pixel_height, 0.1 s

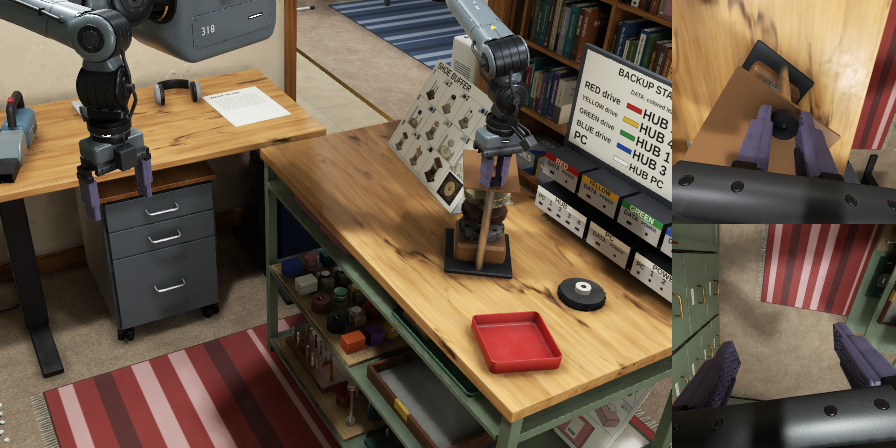R -347 705 1157, 0 100 0, 66 0 75, 94. L 373 844 1514, 0 100 1, -95 0 -32, 26. Base. Camera 1099, 2 54 84, 100 -3 0

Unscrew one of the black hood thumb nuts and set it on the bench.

R119199394 L492179256500442499474 B500500500
